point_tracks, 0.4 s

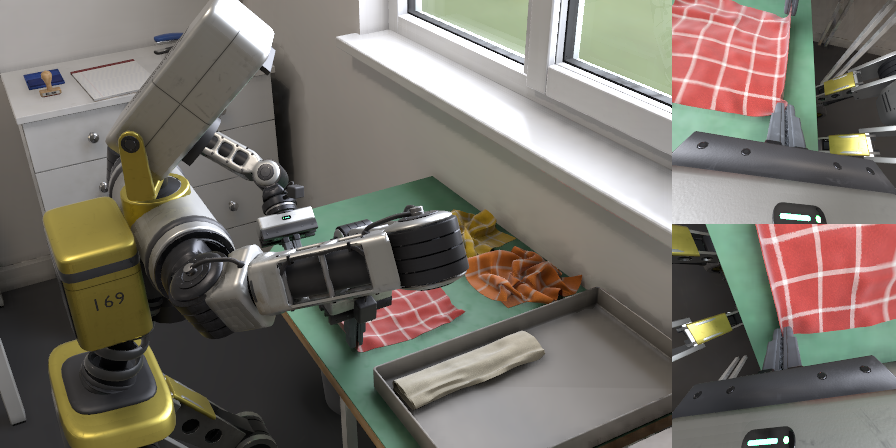R 31 193 1343, -1 79 61, 90 -26 35, 2. L -68 93 1526, 31 90 -32, -93 22 -28, 2. Base. Camera 875, -5 -86 -50
0: (354.9, 284.1, 1.270)
1: (347.6, 339.1, 1.339)
2: (359.1, 335.1, 1.347)
10: (282.1, 215.4, 1.564)
11: (294.5, 272.4, 1.523)
12: (305.2, 269.7, 1.529)
base: (0.000, 0.000, 0.000)

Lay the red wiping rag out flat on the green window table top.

0: (352.7, 290.0, 1.274)
1: (346.0, 344.3, 1.343)
2: (356.7, 340.5, 1.350)
10: (280.2, 220.4, 1.568)
11: (293.0, 277.4, 1.527)
12: (302.8, 274.9, 1.533)
